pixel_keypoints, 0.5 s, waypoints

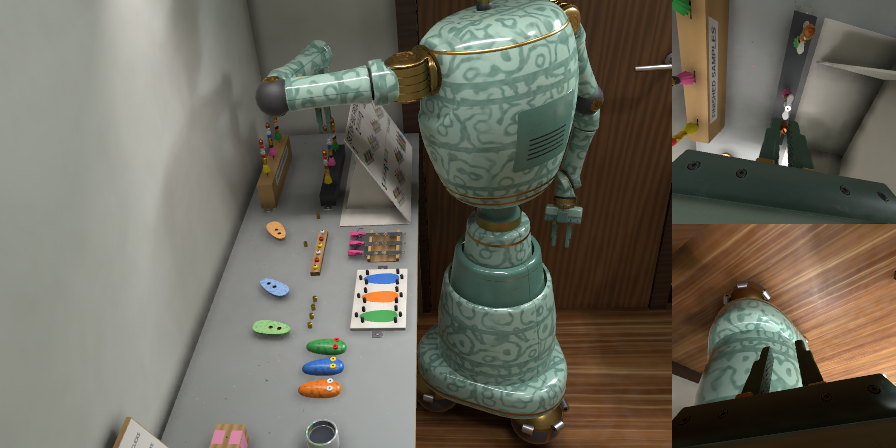R 732 61 2239, -2 97 24, 93 11 -36, 30. L -31 -282 1977, 11 83 55, 99 -3 -15, 11. Base. Camera 1866, -11 -82 -56

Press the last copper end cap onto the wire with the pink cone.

R725473500 L485297510493354510487354509 B500500500
